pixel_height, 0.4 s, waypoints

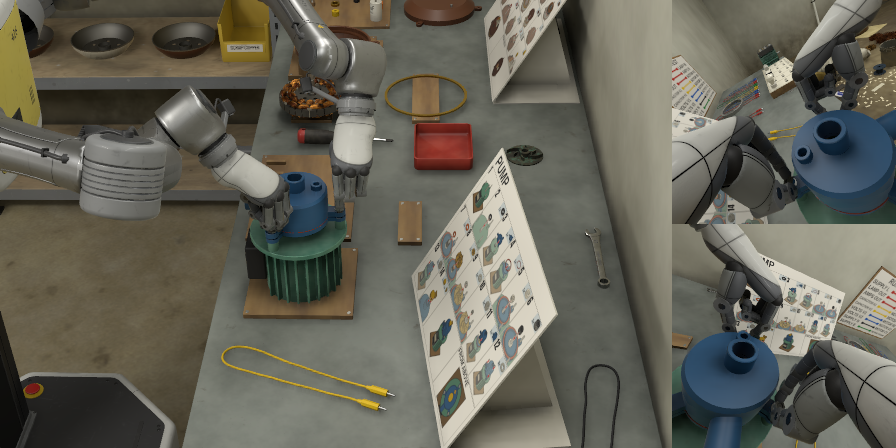R -151 1073 1468, 6 99 12, 86 1 -50, 0, tips 17 38 133, 20 61 135, 7 47 72, -11 44 64. L -37 1072 1526, -11 99 1, -1 -1 100, 0, tips 17 -39 134, 17 -62 135, 7 -47 73, -11 -44 64. Base. Camera 1246, -2 59 81, 100 4 0

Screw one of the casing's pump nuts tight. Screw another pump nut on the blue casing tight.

R270223173498571500500t500504499i499496499m500500499r500501499 L339201174499572501500t500497499i500503499m500500499r500499499 B500500500
